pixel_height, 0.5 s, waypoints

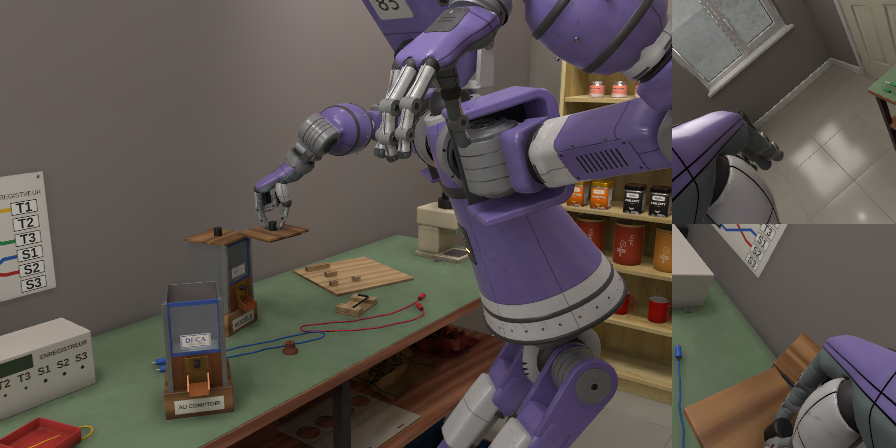R -145 343 1452, -1 100 -1, -97 -1 26, 6, tips 15 32 124, 16 60 125, 7 45 63, -10 42 56. L 93 82 707, 0 100 0, 77 0 64, 96, tips 15 12 123, 21 -106 124, 4 -106 125, -13 -107 122. Base. Camera 611, 0 23 97, 100 2 0

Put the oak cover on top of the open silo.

R224238281500432501494t502516495i503484494m500500500r500500501 L425141529
